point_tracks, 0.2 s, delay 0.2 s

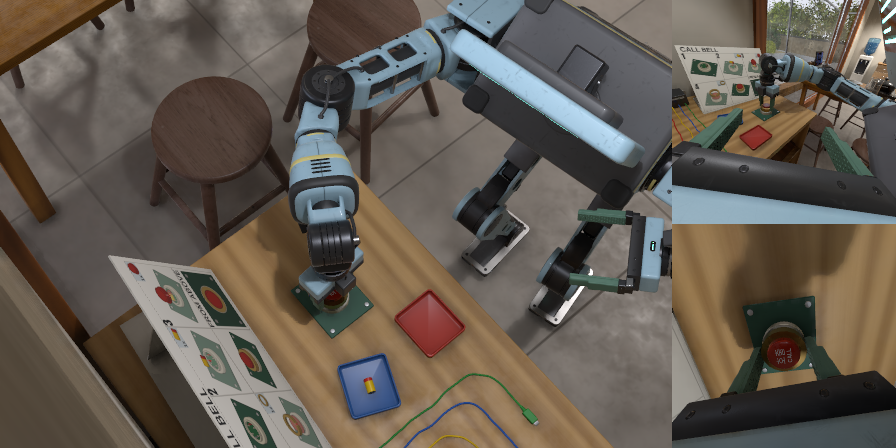R -7 119 1759, 1 43 90, 71 -64 30, 57. L 389 36 1559, -96 -10 27, 23 -83 51, 110. Base. Camera 2481, -1 -43 -90
0: (330.3, 263.6, 1.650)
1: (315.6, 304.0, 1.747)
2: (346.3, 275.5, 1.770)
10: (659.6, 254.4, 1.526)
11: (584.7, 212.1, 1.592)
12: (575.9, 281.1, 1.526)
base: (0.000, 0.000, 0.000)

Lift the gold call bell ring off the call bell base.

0: (330.4, 263.5, 1.649)
1: (329.3, 307.1, 1.744)
2: (332.7, 272.2, 1.772)
10: (659.5, 254.5, 1.527)
11: (584.7, 212.2, 1.592)
12: (575.8, 281.2, 1.526)
